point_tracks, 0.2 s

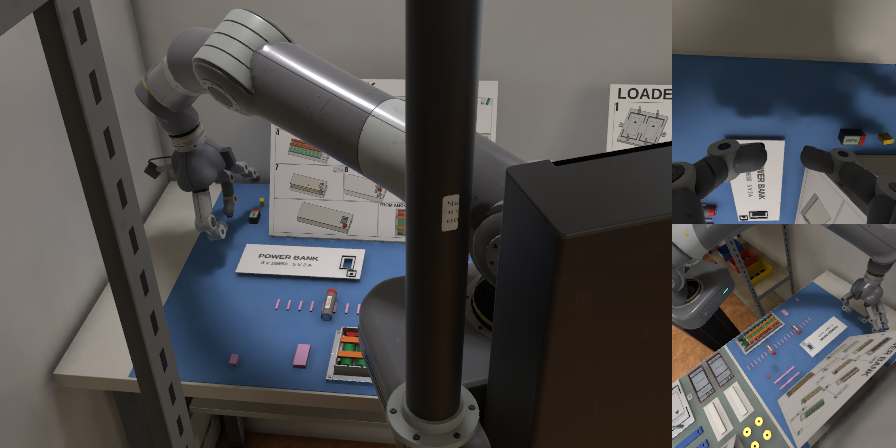R -203 -3 1423, 27 78 56, 14 -61 78, 30, tips 0 -28 157, 30 125 157, 0 26 160, -30 125 157. Base. Camera 860, -5 -82 -57
0: (201.5, 168.1, 1.355)
1: (221.9, 229.5, 1.404)
2: (228.8, 213.0, 1.442)
3: (0.000, -0.028, 0.157)
4: (0.030, 0.125, 0.157)
5: (0.000, 0.026, 0.160)
6: (-0.030, 0.125, 0.157)
base: (0.000, 0.000, 0.000)

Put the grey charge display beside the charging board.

0: (208.0, 153.4, 1.398)
1: (226.9, 213.8, 1.446)
2: (234.0, 198.1, 1.485)
6: (-0.030, 0.124, 0.157)
